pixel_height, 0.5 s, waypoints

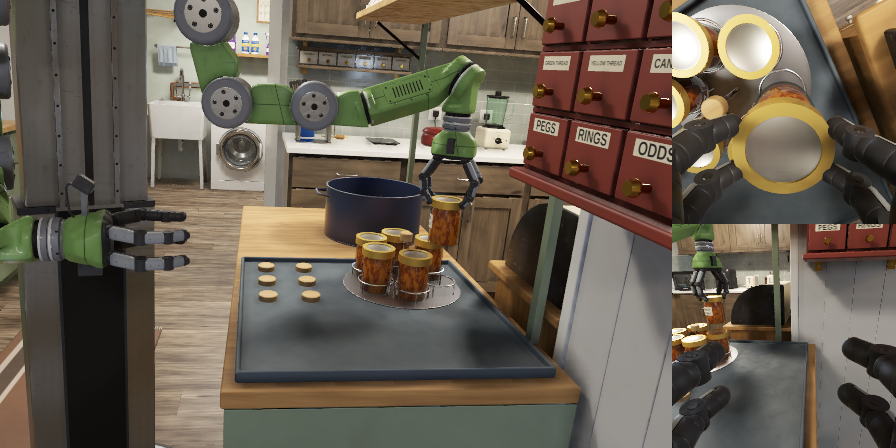R -212 251 781, 96 0 28, 28 0 -96, 81, tips 18 -48 147, 18 48 146, -18 48 146, -18 -49 146. L 261 258 1195, 1 100 0, 93 0 -38, 57, tips 19 36 146, 18 -37 146, -18 -36 146, -18 35 146. Base. Camera 485, 2 27 96, 100 -7 0

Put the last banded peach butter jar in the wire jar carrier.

R177236234500500500501t500499500i500500500m500500500r500500500 L443224167500500500485t499474492i505538487m505537488r505463488 B500500500
